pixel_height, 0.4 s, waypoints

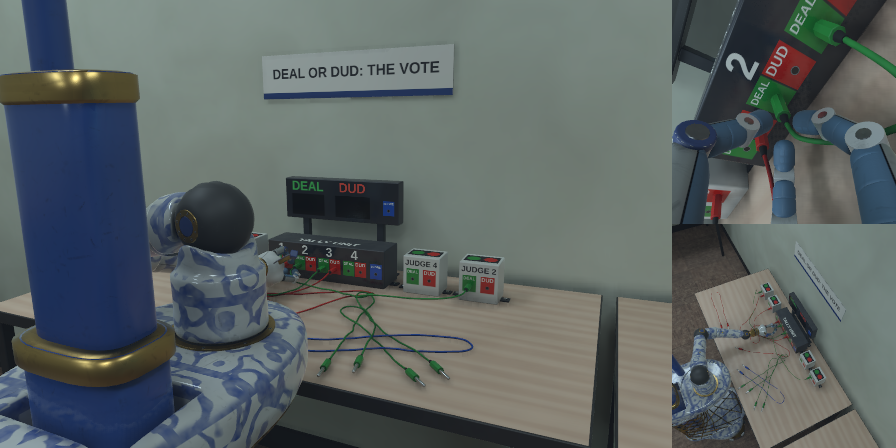R -137 445 1469, 43 26 86, -11 97 -23, 19, tips 0 -19 146, 15 8 146, -15 9 146. Base. Camera 489, 0 21 98, 100 2 0

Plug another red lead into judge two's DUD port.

R282257083495527504508t500498500i503503501m496502501 B500500500
